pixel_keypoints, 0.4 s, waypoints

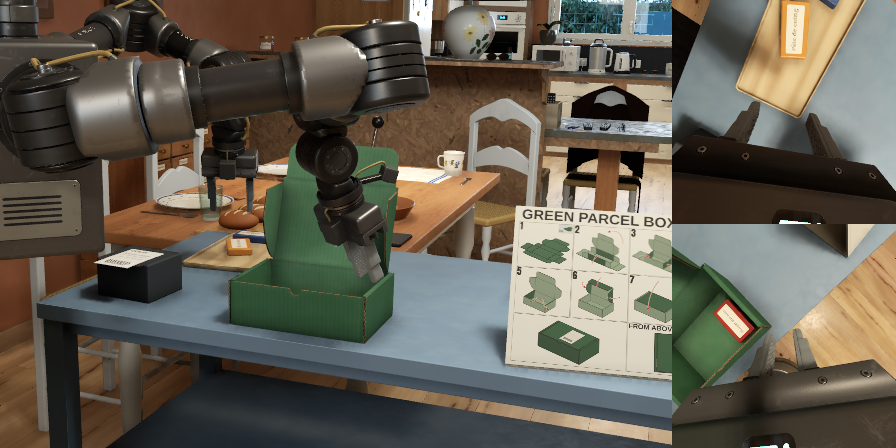R 50 73 1393, 31 83 46, 62 19 -76, 26. L -219 -40 1868, -2 89 45, 100 3 -2, 65. Base. Camera 1314, 2 -98 -22

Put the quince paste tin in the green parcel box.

R508471500 L400402566420475568381476562
